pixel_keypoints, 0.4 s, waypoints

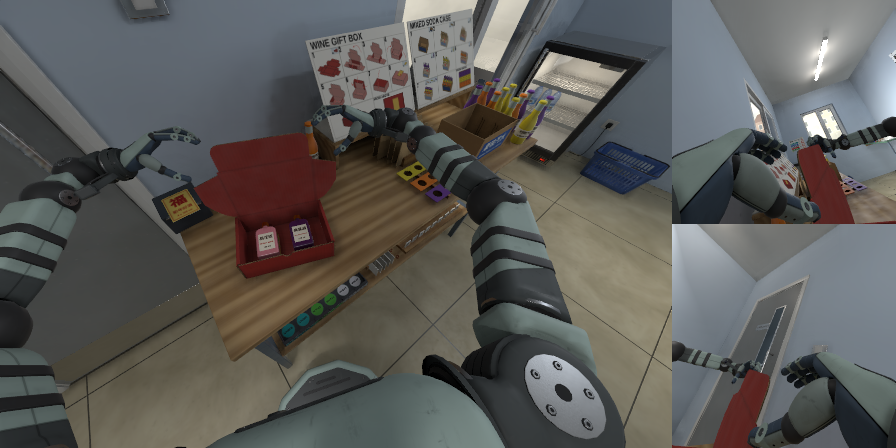R -21 -206 529, -78 63 8, -59 -68 -44, 70, tips 12 -2 104, 18 81 105, 3 81 105, -10 81 102. L -312 -136 476, 89 24 40, -35 90 26, 70, tips 13 2 105, 18 -80 106, 3 -81 105, -10 -81 102. Base. Camera 1366, 0 -62 -79

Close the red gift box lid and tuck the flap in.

R513334522487408523461358519t500500500m500499500r500500500 L310380550371440547379378545t500500500i500499500m500499500r500500500 B500500500
